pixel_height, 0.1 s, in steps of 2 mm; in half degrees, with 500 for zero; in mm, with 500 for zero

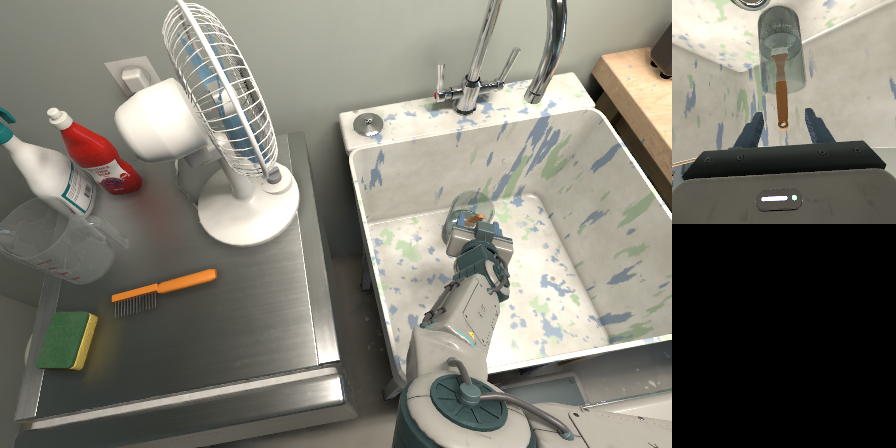R 245 729 380, 25 55 79, -95 -2 32, 59. Camera 1515, -6 88 47, 100 7 0

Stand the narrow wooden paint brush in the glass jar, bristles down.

R480225413500500500500
